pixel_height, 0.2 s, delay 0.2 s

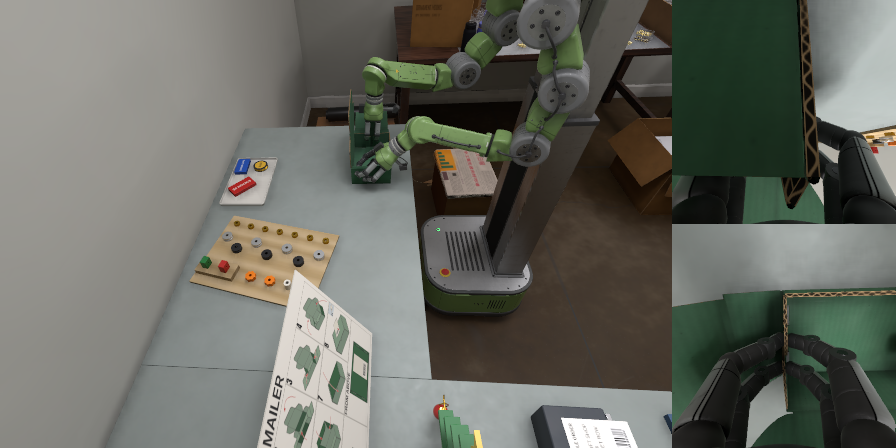R 71 804 1189, -7 100 1, -7 0 -100, 0, tips 19 -4 145, 18 9 144, -18 7 144, -18 -7 145. L 22 810 981, -73 68 5, -7 0 -100, 12, tips 18 11 141, 18 -17 143, -18 -11 145, -18 11 142. Base. Camera 852, -6 73 68, 100 8 0

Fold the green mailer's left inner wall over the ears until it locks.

R371137043500500499500t499512494i500488495m500490497r500512494 L361177026501500506488t500483492i500531482m500542468r500464476 B500500500
